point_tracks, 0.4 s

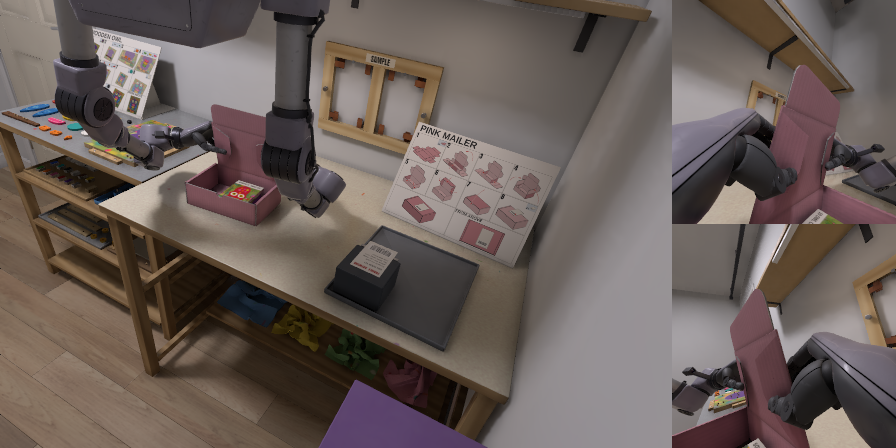R -202 -193 1182, -93 9 35, 2 -96 29, 5, tips 17 26 123, 21 51 125, 5 41 120, -11 40 60, -27 38 55. L -332 -231 1208, 81 59 -1, -58 80 -17, 5, tips 16 -33 123, 22 -59 123, 5 -47 125, -12 -43 56, -28 -40 51. Base. Camera 676, 12 -82 -56
0: (303.5, 151.8, 1.140)
1: (266.6, 161.7, 1.179)
2: (267.2, 154.1, 1.186)
3: (0.017, 0.026, 0.123)
4: (0.021, 0.051, 0.125)
5: (0.005, 0.041, 0.120)
6: (-0.011, 0.040, 0.060)
7: (-0.027, 0.038, 0.055)
10: (193.3, 123.4, 1.209)
11: (222.7, 149.8, 1.206)
12: (227.9, 143.4, 1.210)
13: (0.016, -0.033, 0.123)
14: (0.022, -0.059, 0.123)
15: (0.005, -0.047, 0.125)
16: (-0.012, -0.043, 0.056)
17: (-0.028, -0.040, 0.051)
base: (0.000, 0.000, 0.000)

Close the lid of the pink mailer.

0: (303.6, 150.5, 1.135)
1: (266.5, 161.2, 1.173)
2: (267.2, 152.2, 1.182)
3: (0.017, 0.025, 0.123)
4: (0.021, 0.056, 0.125)
5: (0.005, 0.045, 0.119)
6: (-0.011, 0.040, 0.061)
7: (-0.027, 0.038, 0.056)
10: (192.8, 122.2, 1.206)
11: (221.8, 149.1, 1.203)
12: (227.7, 142.0, 1.207)
13: (0.016, -0.032, 0.123)
14: (0.022, -0.061, 0.123)
15: (0.005, -0.049, 0.126)
17: (-0.027, -0.040, 0.051)
